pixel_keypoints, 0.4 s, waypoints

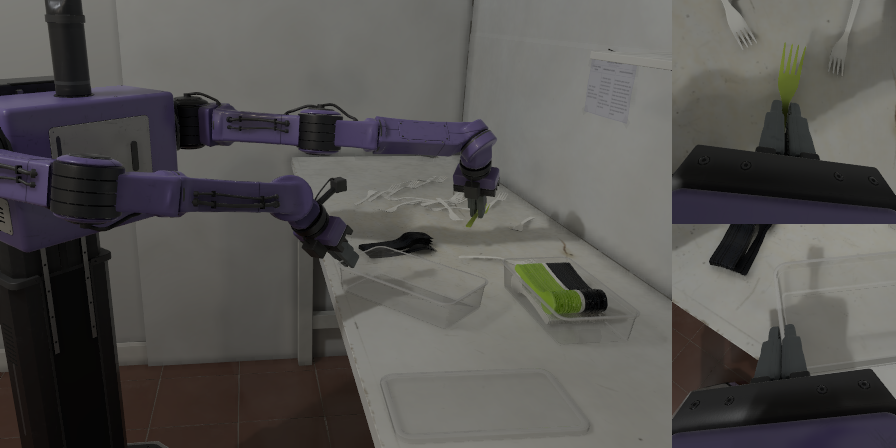R 25 67 1210, 52 54 67, 75 10 -66, 5. L 337 -32 1472, 19 70 69, 90 16 -41, 8. Camera 1362, 2 -95 -32

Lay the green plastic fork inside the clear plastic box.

R479501500506548502518551498 L622411458637476448630473451
